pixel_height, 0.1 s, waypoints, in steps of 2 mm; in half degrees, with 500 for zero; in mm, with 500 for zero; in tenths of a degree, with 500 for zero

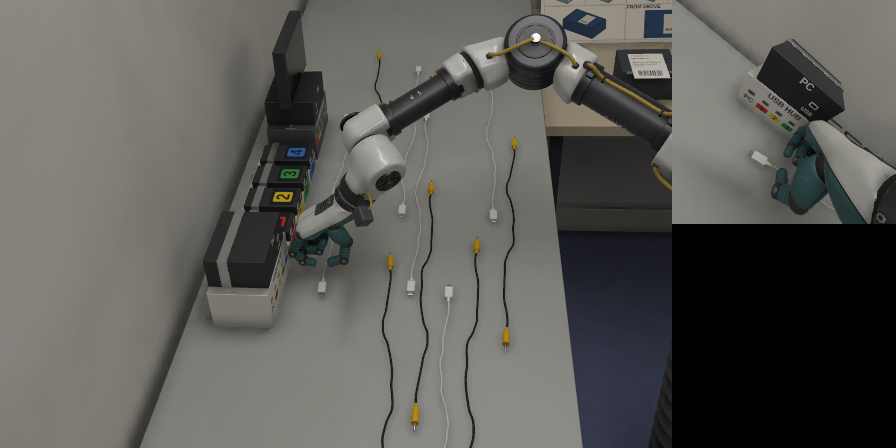R -100 940 1087, 0 100 -3, -100 0 10, 8, tips 17 30 107, 18 63 108, 6 43 75, -10 40 66, -21 39 60. Base. Camera 1815, -5 62 79, 100 8 0

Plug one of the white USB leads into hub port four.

R321266438500500500499t500499500i500501499m501500500r500499500l500500500 B500500500
